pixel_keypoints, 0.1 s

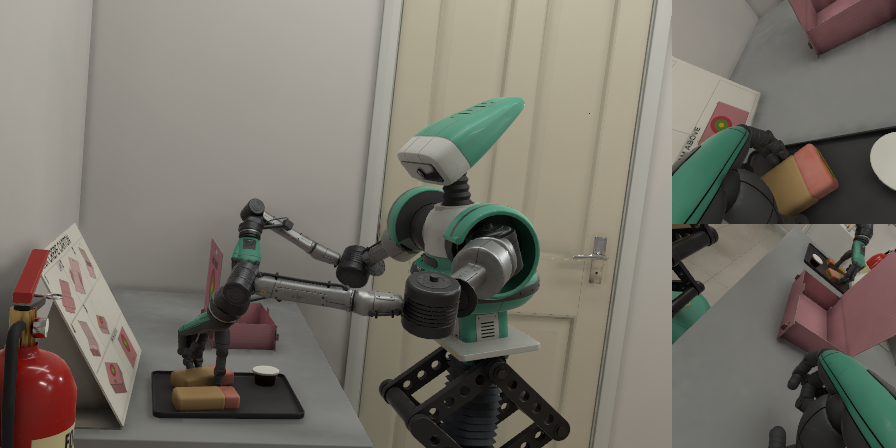R -230 175 2099, -11 98 16, 8 17 -98, 27, tips 16 17 106, 16 76 108, 6 43 75, -10 40 66, -22 39 60. L -244 279 1470, -11 99 12, 66 16 -73, 63, tips 15 -9 124, 23 -87 126, 6 -87 125, -10 -40 66, -21 -39 59. Base. Camera 498, 10 -99 -11

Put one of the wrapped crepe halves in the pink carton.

R418530500414593498414598502t500500501i500500500m500500500r500500500l500500500 L376626500383730498357708501t500503500i500499500m500499500r500500500l500500500
